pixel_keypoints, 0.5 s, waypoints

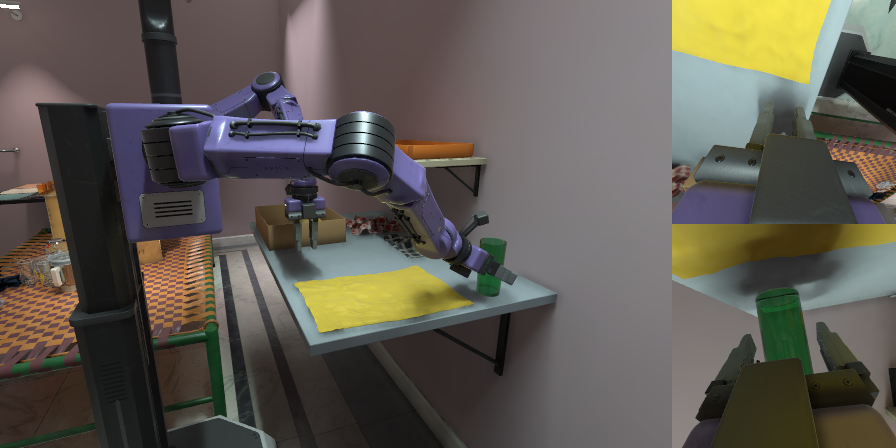R 377 110 862, 80 39 44, -37 -24 89, 88. L -78 53 931, 1 97 26, -95 9 -31, 29. Base. Camera 1191, -1 -97 -26

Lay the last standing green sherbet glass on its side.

R623540500672578508641557493 L468461500 B500500500
